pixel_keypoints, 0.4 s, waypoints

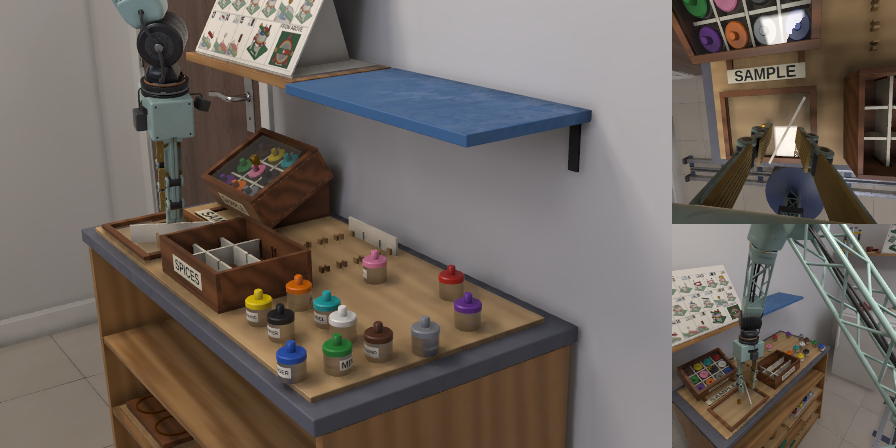R -328 -38 1885, -4 88 47, 37 45 -81, 47. Base. Camera 1480, -4 -94 -33

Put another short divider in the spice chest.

R338385514336468499333477509 B500500500
